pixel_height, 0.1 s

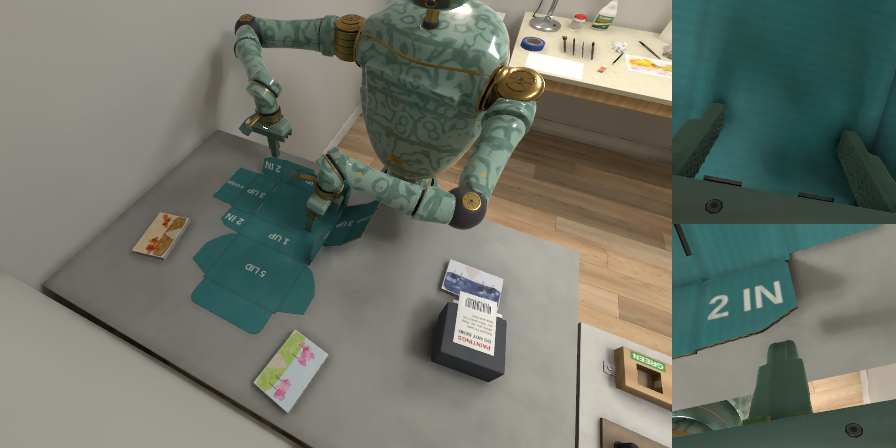R -187 659 772, -1 100 0, -89 -1 46, 0. L -50 690 547, -24 96 12, 45 0 90, 90. Base. Camera 707, 0 80 60, 100 0 0

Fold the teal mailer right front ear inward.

R270162028485500507500 L316216006500500500501 B500500500
